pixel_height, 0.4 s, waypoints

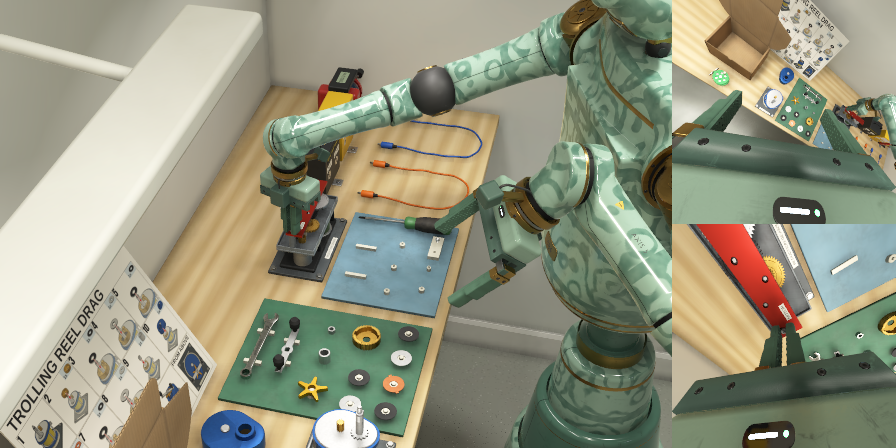R -102 1274 1572, 0 100 -2, 84 -1 -54, 8. L 143 879 1011, -67 73 11, -8 -22 97, 110. Base. Camera 1396, -1 63 78, 100 1 0

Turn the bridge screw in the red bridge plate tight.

R291225122500599498492 L452259518 B500500500
